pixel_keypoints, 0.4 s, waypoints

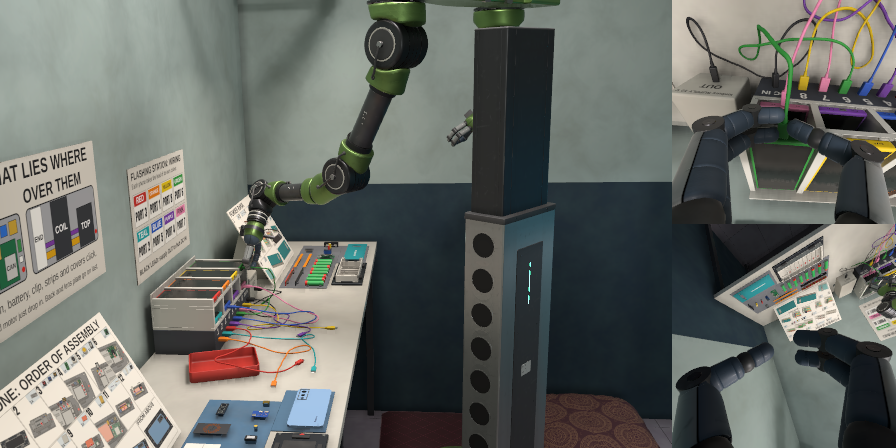R 411 -285 2427, -71 66 25, -37 -5 -93, 19, tips 0 -19 130, 12 17 131, -12 18 130. L -268 138 2072, -19 95 25, -11 23 -97, 4, tips 0 12 127, 12 -8 130, -12 -12 130. Base. Camera 735, -3 -97 -23

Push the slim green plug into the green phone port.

R638345500614381498612379502t500500500i500500500m500500499 L418510500410570496413563504t500508503i500489500m500493501 B500500500
